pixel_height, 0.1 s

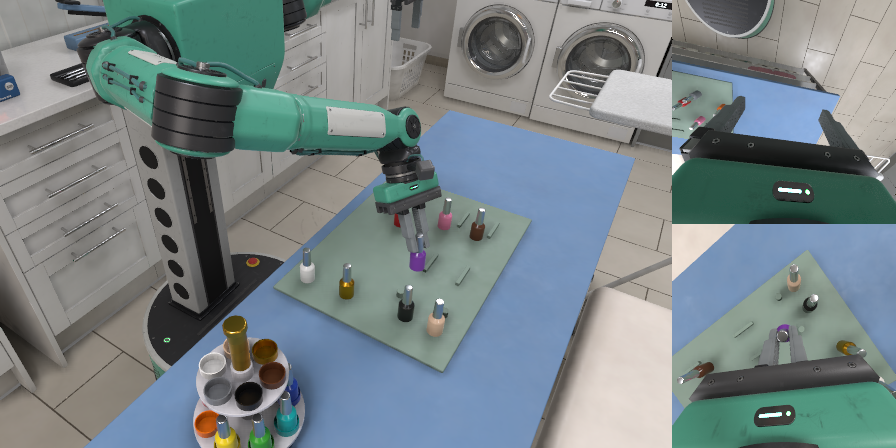R 152 598 717, 24 89 -39, -86 1 -51, 15. L 182 411 1346, 1 100 0, 52 0 85, 110. Base. Camera 721, 0 61 79, 100 -1 0

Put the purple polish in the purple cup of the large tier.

R391254122500520501485 L405028310 B500500500
